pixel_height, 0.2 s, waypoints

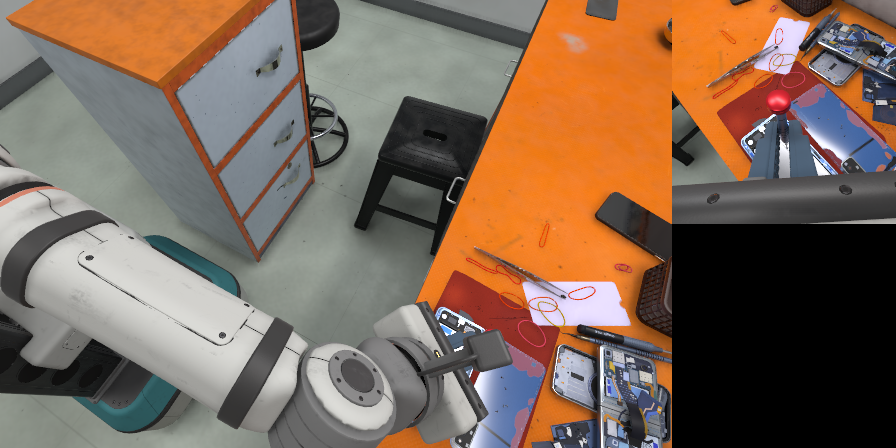R 149 416 62, 69 66 28, 38 -1 -92, 8. Camera 516, -1 88 47, 100 1 0

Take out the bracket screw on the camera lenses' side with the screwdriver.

R476310101500535500492
